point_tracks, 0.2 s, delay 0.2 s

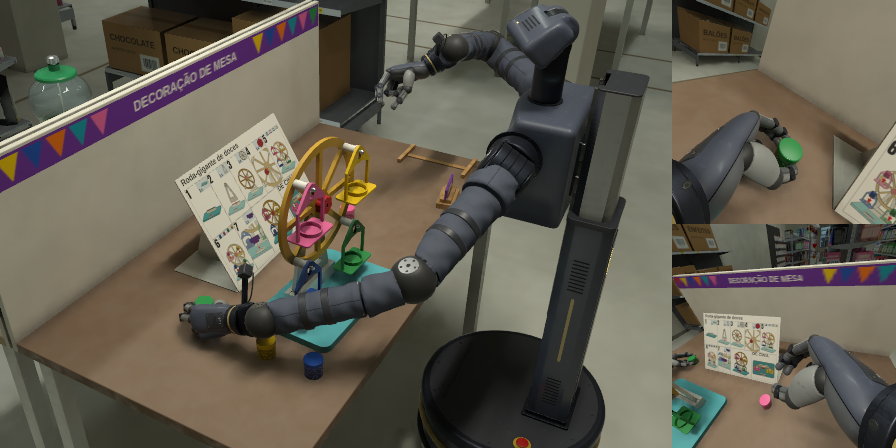R 135 -315 1847, -40 91 -8, -87 -35 34, 20, tips 15 29 124, 24 64 126, 6 64 125, -10 40 66, -21 39 59. L -294 186 1593, -23 -3 97, 97 -14 22, 35, tips 15 -22 124, 24 -71 125, 6 -72 125, -10 -40 63, -21 -39 57. Base. Camera 1049, 0 -84 -54
0: (405.1, 60.3, 1.857)
1: (394.0, 103.9, 1.840)
2: (380.3, 99.5, 1.854)
3: (0.015, 0.029, 0.124)
4: (0.024, 0.064, 0.126)
5: (0.006, 0.064, 0.125)
6: (-0.010, 0.040, 0.066)
7: (-0.021, 0.039, 0.059)
10: (206.5, 314.8, 1.476)
11: (216.1, 304.3, 1.599)
12: (191.4, 308.3, 1.587)
13: (0.015, -0.022, 0.124)
14: (0.024, -0.071, 0.125)
15: (0.006, -0.072, 0.125)
16: (-0.010, -0.040, 0.063)
17: (-0.021, -0.039, 0.057)
base: (0.000, 0.000, 0.000)

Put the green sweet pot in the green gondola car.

0: (405.1, 60.3, 1.857)
1: (394.1, 103.9, 1.840)
2: (380.3, 99.5, 1.854)
3: (0.015, 0.029, 0.125)
4: (0.024, 0.065, 0.126)
10: (205.5, 307.8, 1.465)
11: (211.8, 298.3, 1.587)
12: (193.8, 301.2, 1.578)
13: (0.016, -0.035, 0.121)
14: (0.023, -0.063, 0.124)
15: (0.006, -0.066, 0.123)
16: (-0.009, -0.040, 0.059)
17: (-0.021, -0.040, 0.053)
